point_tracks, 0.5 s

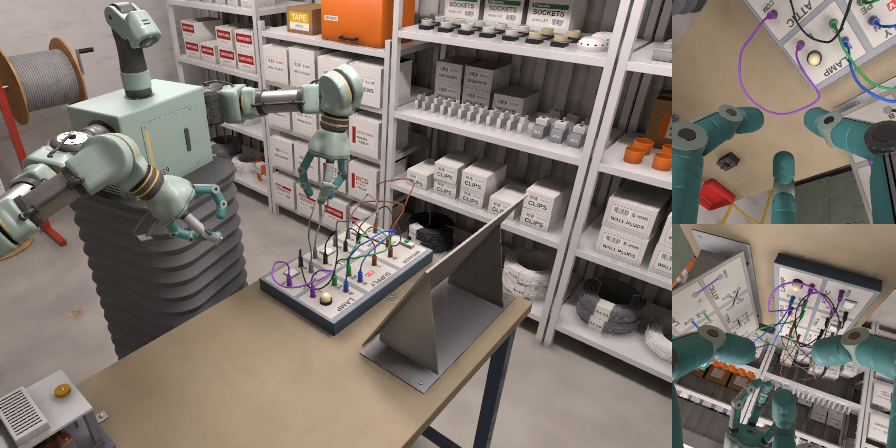R -234 13 981, 59 51 62, -43 -45 78, 44, tips 0 -30 133, 26 15 132, -26 15 133. L -35 -68 1132, -19 91 38, 77 -10 62, 35, tips 0 26 147, 22 -13 147, -22 -13 147. Base. Camera 841, -1 -86 -50
0: (165.6, 195.8, 0.906)
1: (219.0, 237.3, 0.956)
2: (211.0, 222.1, 1.006)
3: (0.000, -0.030, 0.133)
4: (0.026, 0.015, 0.132)
5: (-0.026, 0.015, 0.133)
10: (329.6, 141.2, 1.086)
11: (329.3, 192.1, 1.149)
12: (309.6, 193.7, 1.114)
13: (0.000, 0.026, 0.147)
14: (0.022, -0.013, 0.147)
15: (-0.022, -0.013, 0.147)
base: (0.000, 0.000, 0.000)

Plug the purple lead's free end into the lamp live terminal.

0: (165.7, 195.8, 0.906)
1: (219.2, 237.4, 0.956)
2: (211.1, 222.2, 1.006)
4: (0.025, 0.015, 0.133)
10: (329.9, 140.2, 1.085)
11: (329.5, 191.2, 1.148)
12: (309.8, 192.7, 1.113)
14: (0.023, -0.013, 0.147)
